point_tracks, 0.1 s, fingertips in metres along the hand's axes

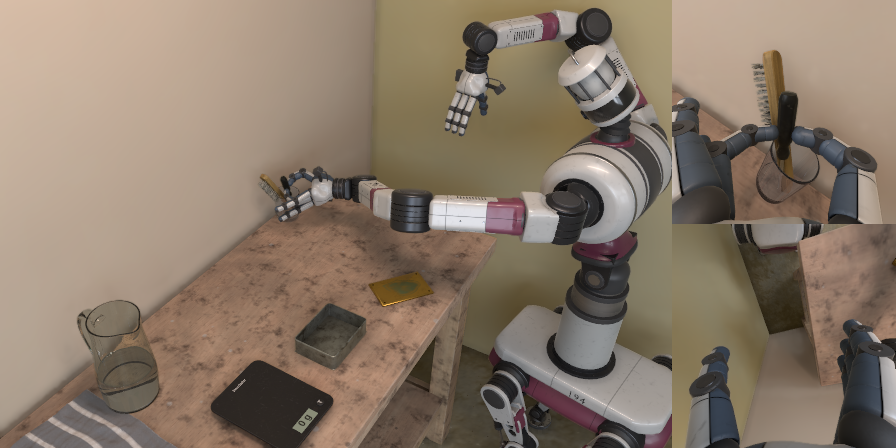R 378 -297 1871, 0 82 58, -67 43 -60, 126, tips 0 -75 145, 23 74 147, 0 74 147, -23 74 147. L -146 -104 1911, -97 -3 23, 16 -81 56, 12, tips 0 18 129, 23 -94 136, 0 -13 131, -23 -94 137. Camera 1144, 0 -82 -58
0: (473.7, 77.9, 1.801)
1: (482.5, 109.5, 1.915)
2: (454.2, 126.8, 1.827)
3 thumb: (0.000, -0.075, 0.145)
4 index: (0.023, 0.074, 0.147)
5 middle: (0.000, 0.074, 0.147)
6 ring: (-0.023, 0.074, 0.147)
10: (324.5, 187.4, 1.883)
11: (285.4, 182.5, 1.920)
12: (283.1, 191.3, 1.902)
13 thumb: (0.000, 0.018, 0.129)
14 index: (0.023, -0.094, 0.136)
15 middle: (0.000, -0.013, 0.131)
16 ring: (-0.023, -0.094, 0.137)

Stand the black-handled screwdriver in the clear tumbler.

0: (473.8, 77.9, 1.801)
1: (482.6, 109.5, 1.915)
2: (454.2, 126.8, 1.826)
10: (324.5, 188.9, 1.886)
11: (285.0, 185.7, 1.919)
12: (283.6, 191.1, 1.908)
13 thumb: (0.000, 0.014, 0.127)
15 middle: (0.000, -0.008, 0.129)
16 ring: (-0.023, -0.098, 0.134)
